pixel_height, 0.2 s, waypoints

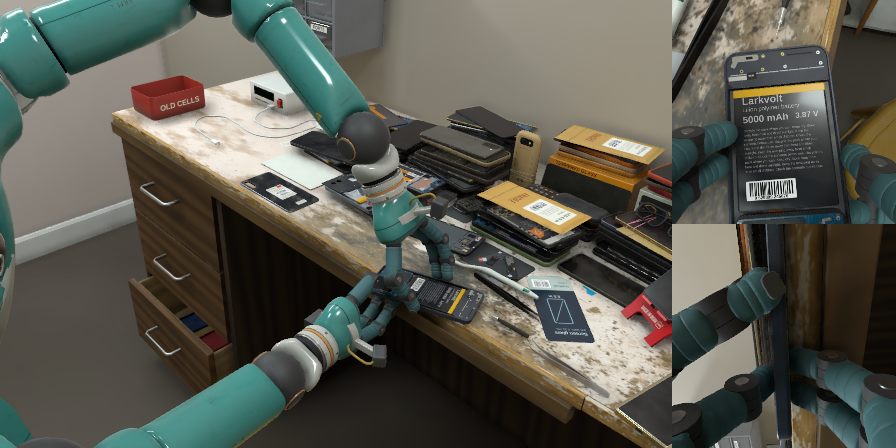R 77 556 734, 64 0 77, 0 100 0, 3, tips 0 -11 145, 12 9 146, -12 9 146. L 134 540 727, 41 89 -21, -59 8 -81, 67, tips 0 44 146, 12 -37 146, -12 -42 146. Camera 560, 0 52 86, 100 0 0

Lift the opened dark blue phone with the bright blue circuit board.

R386290004500500500497t500524486i500482491m500482491 L427284019500500500504t500503500i500497500m500497500
